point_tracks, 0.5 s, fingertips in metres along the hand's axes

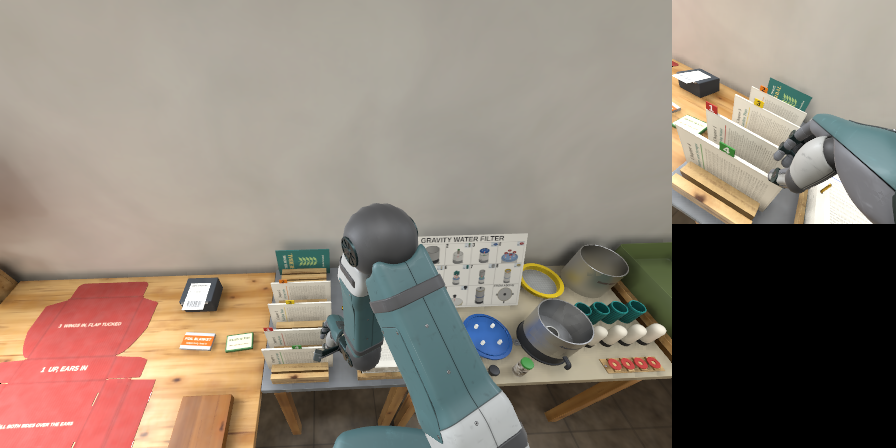R -31 336 853, -35 68 65, -4 -70 71, 13, tips 15 33 125, 21 60 126, 5 61 125. Base. Camera 1028, 0 -72 -70
0: (339.0, 319.9, 0.776)
1: (324.3, 345.0, 0.842)
2: (324.2, 333.8, 0.865)
3 thumb: (0.015, 0.033, 0.125)
4 index: (0.021, 0.060, 0.126)
5 middle: (0.005, 0.061, 0.125)
base: (0.000, 0.000, 0.000)

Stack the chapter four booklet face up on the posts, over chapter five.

0: (339.1, 326.4, 0.794)
1: (324.6, 350.4, 0.860)
2: (324.5, 339.4, 0.883)
4 index: (0.021, 0.060, 0.125)
5 middle: (0.005, 0.060, 0.126)
